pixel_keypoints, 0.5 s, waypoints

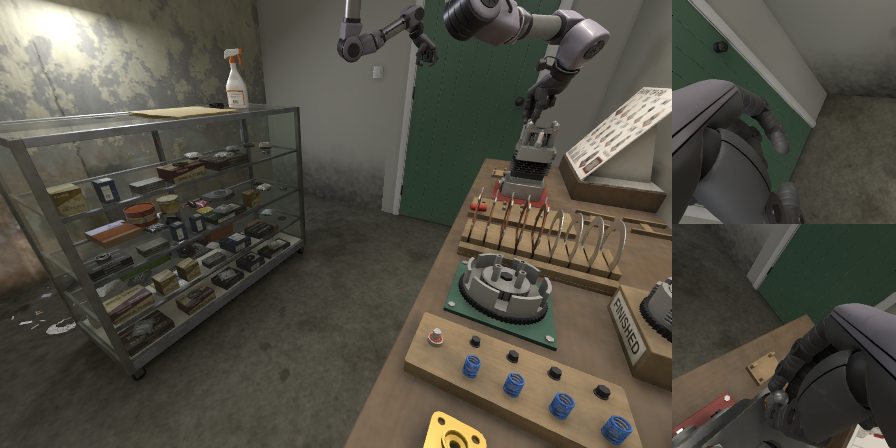R 607 -323 874, -1 89 46, 11 -46 88, 7, tips 15 35 124, 21 58 125, 5 55 125, -11 40 63, -27 38 56. L 426 -750 1340, -1 89 46, -94 14 -30, 13, tips 15 -27 109, 23 -66 110, 5 -43 74, -11 -40 66, -27 -37 59. Base. Camera 1143, 1 -89 -46

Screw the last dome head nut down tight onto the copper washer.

R705280501691345509693344493t503519494i499489496m500492496r500501494l500501497 L591221500583265499591265502t500500499i500500500m500500500r500500500l500500500 B500500500
